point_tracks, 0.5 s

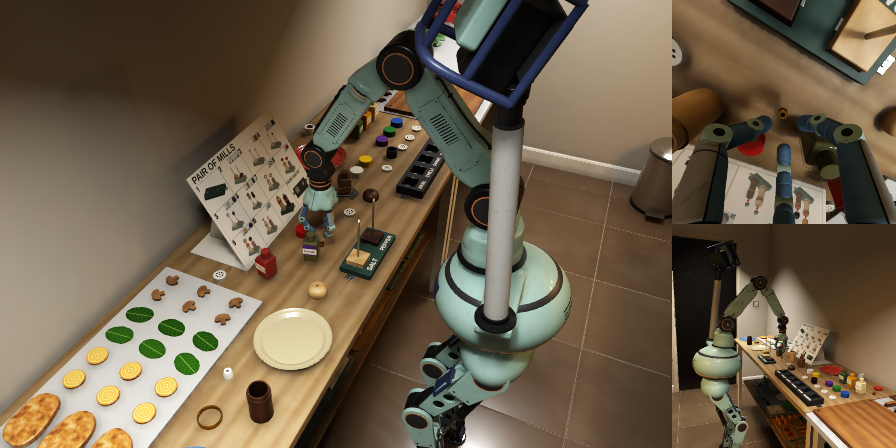R -41 13 1618, 1 78 63, -47 56 -69, 34, tips 0 -24 147, 22 12 146, -22 13 146. Base. Camera 1088, -1 -78 -63
0: (319.5, 193.0, 1.542)
1: (325.1, 222.2, 1.636)
2: (315.7, 233.0, 1.599)
3: (0.000, -0.024, 0.147)
4: (0.022, 0.012, 0.146)
5: (-0.022, 0.013, 0.146)
base: (0.000, 0.000, 0.000)

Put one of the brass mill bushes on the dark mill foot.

0: (319.9, 206.8, 1.574)
1: (324.1, 236.3, 1.662)
2: (317.5, 244.1, 1.636)
3: (0.000, -0.014, 0.147)
4: (0.015, 0.009, 0.147)
5: (-0.015, 0.009, 0.146)
